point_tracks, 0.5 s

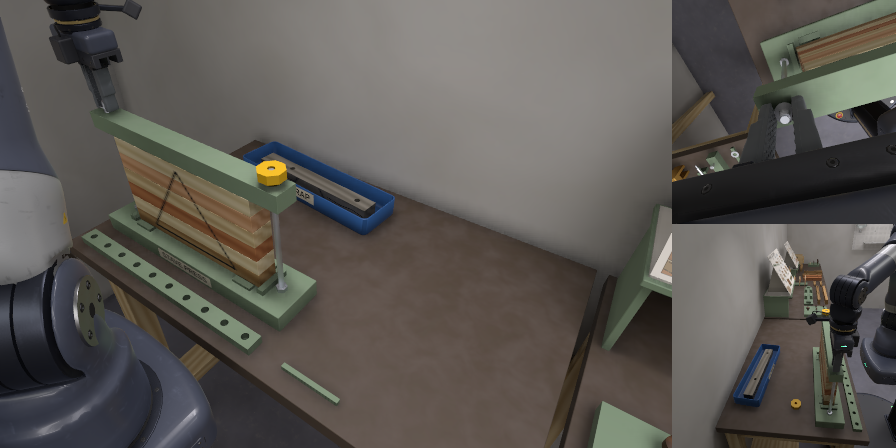R -396 -210 732, -1 78 63, 80 38 -46, 18. Base. Camera 1363, 2 -78 -62
0: (79.3, 26.3, 0.656)
1: (98.9, 98.1, 0.741)
2: (111.3, 103.5, 0.723)
base: (0.000, 0.000, 0.000)

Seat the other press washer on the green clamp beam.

0: (80.0, 29.0, 0.659)
1: (100.0, 100.4, 0.743)
2: (111.4, 105.5, 0.727)
